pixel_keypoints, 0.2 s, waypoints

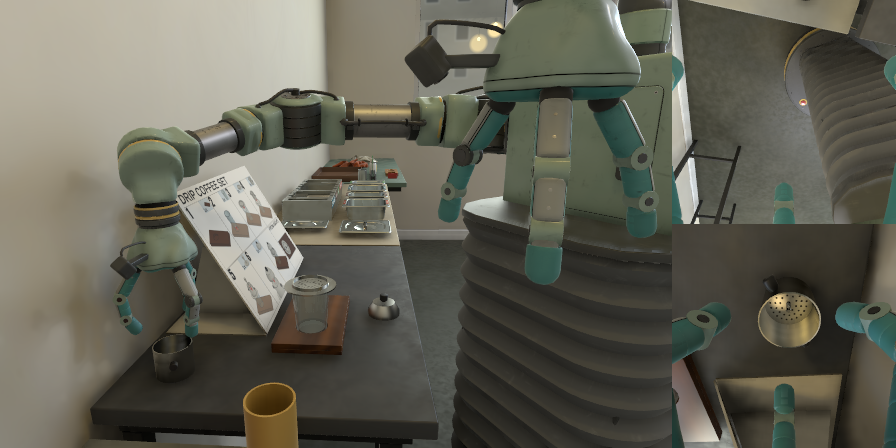R -250 144 632, 3 97 25, -79 -14 60, 83, tips 0 -50 146, 43 24 147, -43 25 146. L 150 1 307, 2 97 25, -59 -19 79, 142, tips 0 82 147, 71 -41 147, -71 -41 147. Base. Camera 386, -2 -97 -25

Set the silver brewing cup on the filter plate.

R325532504356658502317629505t500500500i501500500m500500500 L718242501613475500834540501 B500500500
